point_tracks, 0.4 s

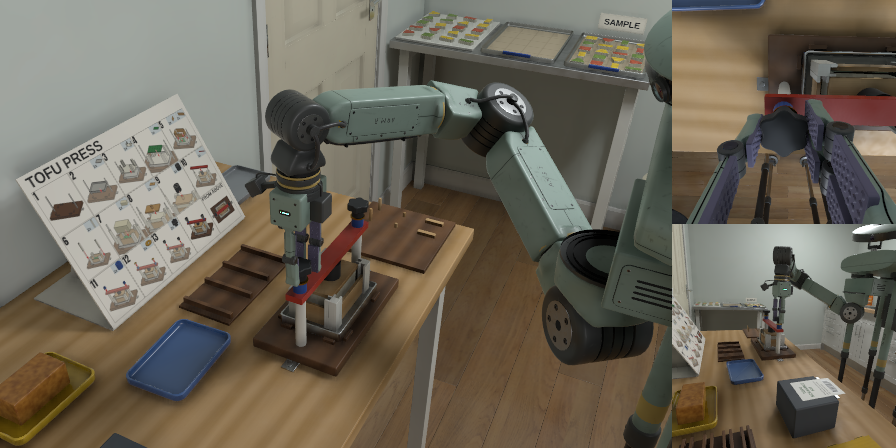R -56 66 1051, -2 84 54, 43 -48 77, 35. Base. Camera 802, 1 -84 -54
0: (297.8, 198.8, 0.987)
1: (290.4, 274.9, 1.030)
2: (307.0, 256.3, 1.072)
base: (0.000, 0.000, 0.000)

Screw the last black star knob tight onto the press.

0: (297.2, 198.9, 0.986)
1: (283.3, 267.2, 1.046)
2: (313.1, 263.7, 1.055)
